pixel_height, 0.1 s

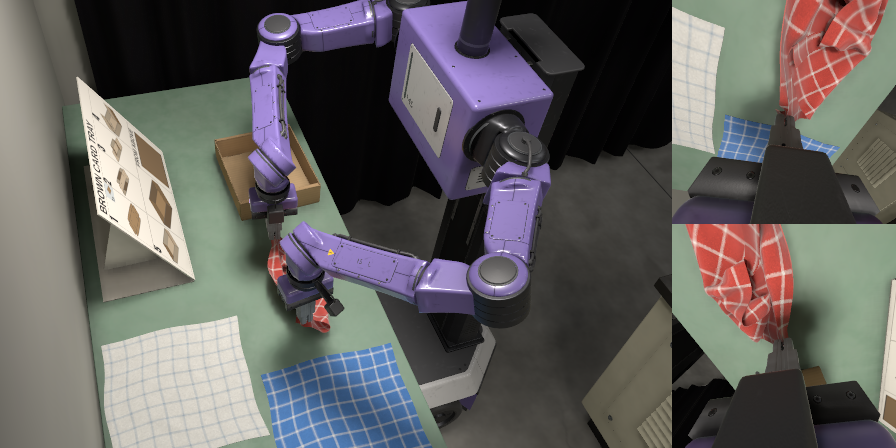R -63 1106 934, 1 100 1, -98 1 -20, 2. L 10 1102 722, 1 100 1, 89 -2 45, 2. Base. Camera 1185, 5 75 66, 100 -7 0

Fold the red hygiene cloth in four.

R277219109500495497501 L309304114500504497503 B500500500
